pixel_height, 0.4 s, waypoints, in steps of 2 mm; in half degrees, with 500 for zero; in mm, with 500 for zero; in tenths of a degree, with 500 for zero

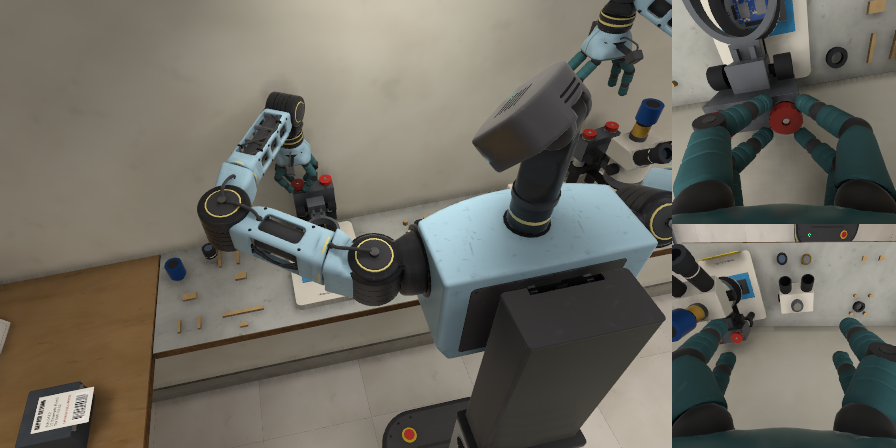R 485 584 883, 0 100 0, -98 0 -19, 101, tips 18 -59 131, 19 59 131, -19 59 131, -19 -59 131. L -156 801 892, -1 100 5, -100 -1 -1, 20, tips 19 18 131, 19 -18 131, -19 -18 131, -19 18 131. Base. Camera 1875, -6 73 68, 100 8 0

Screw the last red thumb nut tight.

R590089645500500500500t500499500i500500500m500500500r500500501 L297181537501382494501t500500500i500500500m500500500r500499500 B500500500
